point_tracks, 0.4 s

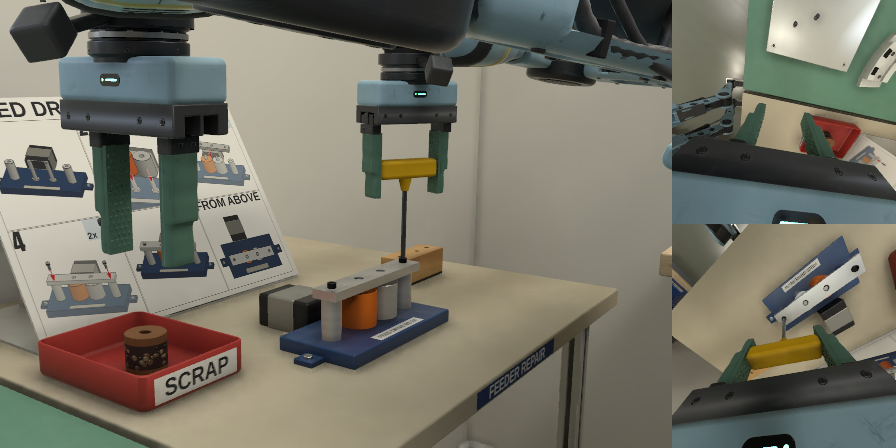R 82 -46 908, -1 98 19, -86 9 -50, 79. L -128 11 517, -1 98 19, -81 -12 58, 50. Base. Camera 289, 0 -98 -19
0: (407.0, 80.7, 0.885)
1: (437.5, 181.5, 0.932)
2: (368.8, 186.7, 0.883)
10: (138.8, 57.6, 0.494)
11: (111.8, 233.2, 0.537)
12: (181.7, 247.4, 0.497)
base: (0.000, 0.000, 0.000)

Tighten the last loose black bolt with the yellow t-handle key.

0: (406.9, 81.6, 0.885)
1: (439.8, 184.1, 0.918)
2: (367.5, 185.7, 0.898)
10: (139.0, 57.7, 0.494)
11: (112.2, 233.5, 0.537)
12: (182.1, 247.4, 0.497)
